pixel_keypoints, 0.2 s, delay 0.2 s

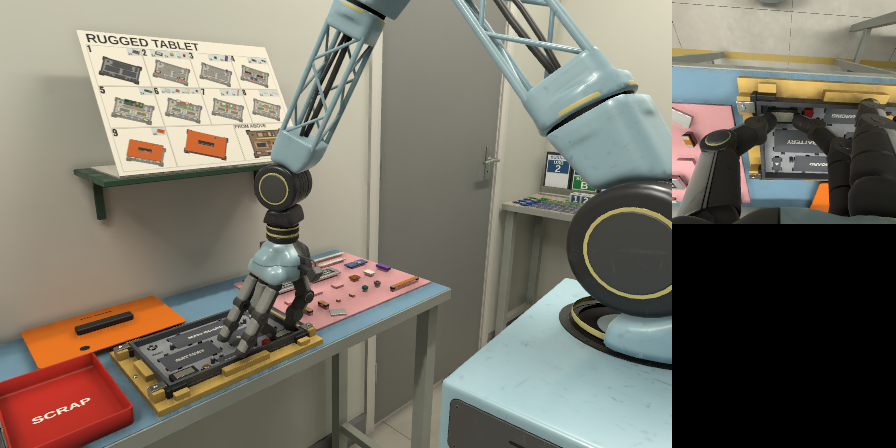R -108 194 888, -6 95 30, -74 16 -66, 20, tips 0 -22 175, 30 104 173, 0 21 178, -30 105 172. Base. Camera 461, 0 -97 -25

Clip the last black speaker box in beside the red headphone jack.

R445574505449655499439662510t500506498i500503498m500491497r500503498 B500500500
